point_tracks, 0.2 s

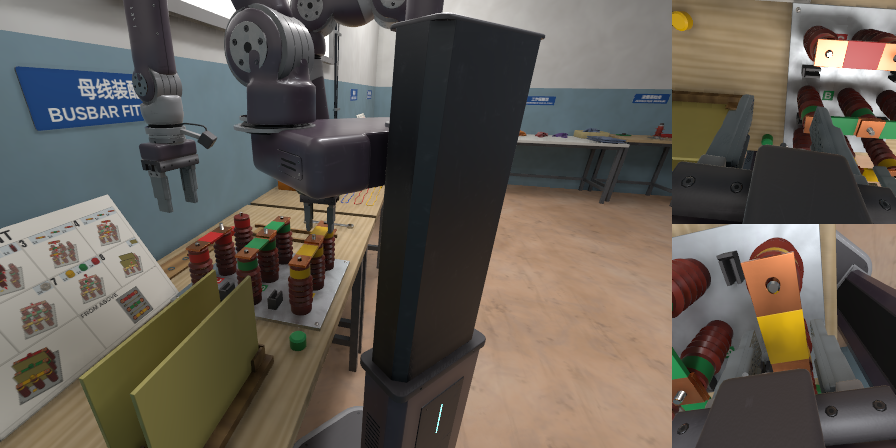R -43 7 852, -1 92 39, 97 11 -22, 50. L -331 -48 657, -2 92 39, 37 -35 86, 56. Base. Camera 1351, 1 -92 -39
0: (318.7, 182.8, 0.804)
1: (307.0, 224.1, 0.859)
2: (331.4, 226.9, 0.844)
10: (167.4, 141.9, 0.610)
11: (191.8, 195.2, 0.689)
12: (162.6, 205.7, 0.624)
base: (0.000, 0.000, 0.000)

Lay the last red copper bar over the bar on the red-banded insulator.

0: (319.1, 172.6, 0.817)
1: (307.5, 213.8, 0.873)
2: (331.5, 216.4, 0.857)
10: (167.5, 141.9, 0.610)
11: (191.8, 195.2, 0.689)
12: (162.6, 205.6, 0.624)
base: (0.000, 0.000, -0.001)
